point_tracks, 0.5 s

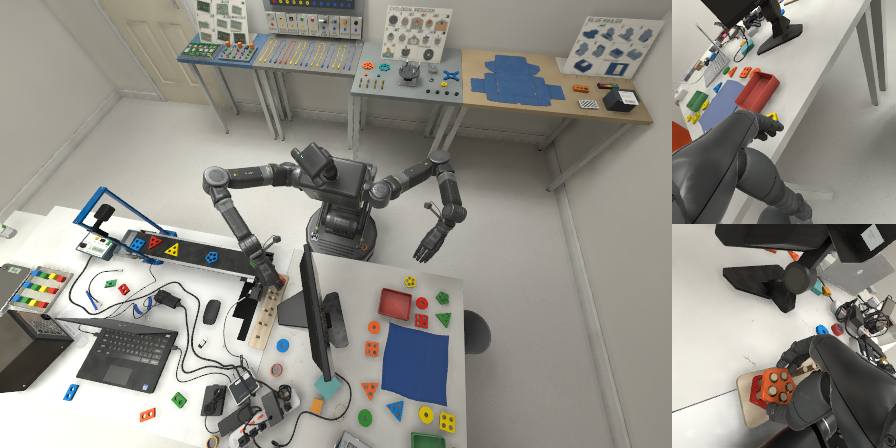R -260 245 1131, 4 47 88, 53 74 -42, 44, tips 14 17 124, 24 76 125, 6 77 125, -10 43 56, -22 42 51. L 396 109 1162, 3 47 88, 67 -66 33, 96, tips 15 12 123, 21 -106 124, 4 -106 125, -13 -107 122, -28 -104 102. Base. Camera 1163, -3 -47 -88
0: (268.9, 270.0, 1.025)
1: (273.1, 272.5, 1.144)
2: (279.3, 284.6, 1.117)
3: (0.014, 0.017, 0.124)
4: (0.024, 0.076, 0.125)
5: (0.006, 0.077, 0.125)
6: (-0.010, 0.043, 0.056)
7: (-0.022, 0.042, 0.051)
10: (430.0, 235.6, 1.056)
11: (429.2, 238.2, 1.181)
12: (415.0, 256.0, 1.143)
13: (0.015, 0.012, 0.123)
14: (0.021, -0.106, 0.124)
15: (0.004, -0.106, 0.125)
16: (-0.013, -0.107, 0.122)
17: (-0.028, -0.104, 0.102)
base: (0.000, 0.000, 0.000)

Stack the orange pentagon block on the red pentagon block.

0: (269.8, 271.1, 1.036)
1: (274.5, 274.7, 1.152)
2: (279.3, 283.9, 1.132)
3: (0.016, 0.033, 0.121)
4: (0.023, 0.068, 0.124)
5: (0.006, 0.069, 0.124)
10: (430.0, 235.5, 1.056)
11: (429.2, 238.2, 1.181)
12: (415.0, 255.9, 1.143)
